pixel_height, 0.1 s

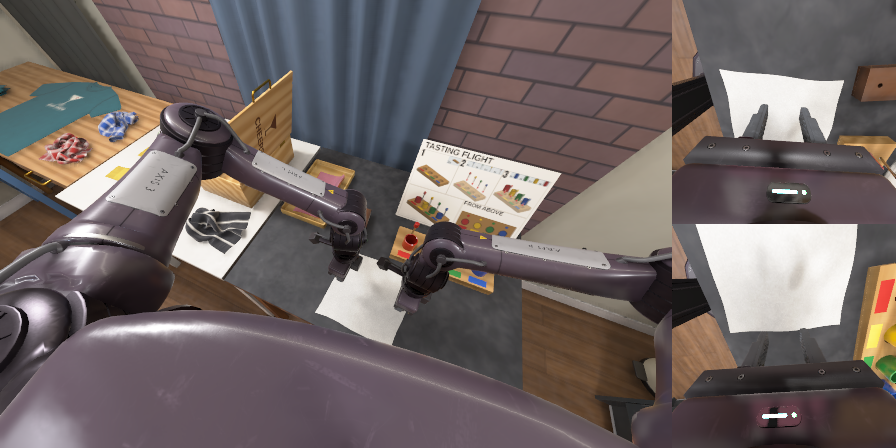R 187 650 172, 0 100 0, 46 0 89, 45. L 24 650 257, 0 100 0, 47 0 89, 45. Base. Camera 753, 0 84 55, 100 0 0

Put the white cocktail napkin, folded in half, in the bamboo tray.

R401298101 L343270101 B500500500
